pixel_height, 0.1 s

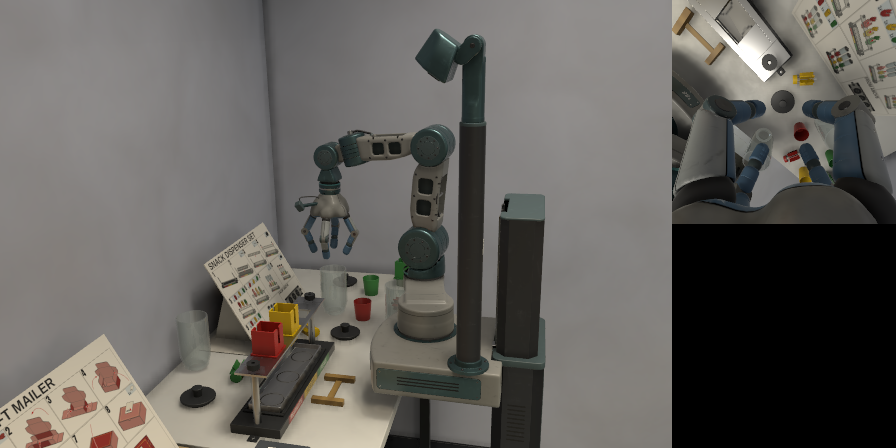R -38 571 1743, -3 100 0, 21 1 98, 72, tips 0 -46 158, 46 0 158, 0 46 158, -45 0 158. Base. Camera 851, -1 28 96, 100 4 0

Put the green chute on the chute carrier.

R339244271501527500499t500501499i500500500m500500499r500500500 B500500500
